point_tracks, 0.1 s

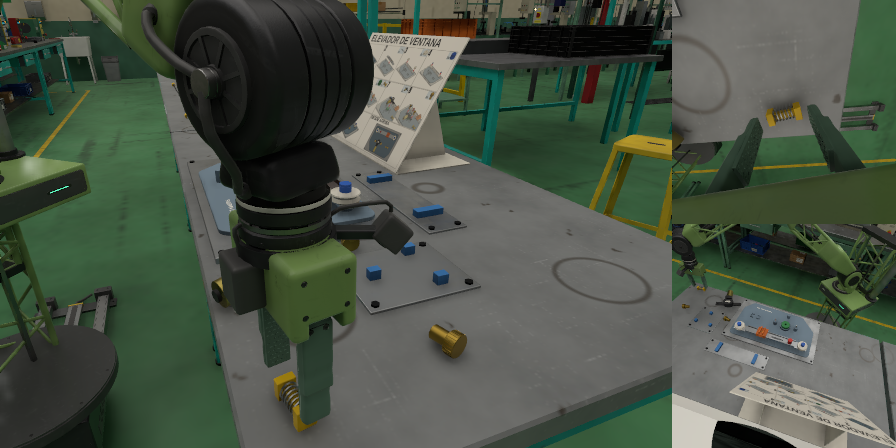R -34 130 364, 0 91 42, 52 36 -78, 60. Base. Camera 301, -1 -91 -42
0: (286.3, 253.3, 0.314)
1: (274.0, 352.8, 0.395)
2: (317.1, 414.9, 0.333)
base: (0.000, 0.000, 0.000)

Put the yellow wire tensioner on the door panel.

0: (286.0, 267.5, 0.319)
1: (274.0, 362.8, 0.401)
2: (316.4, 425.7, 0.339)
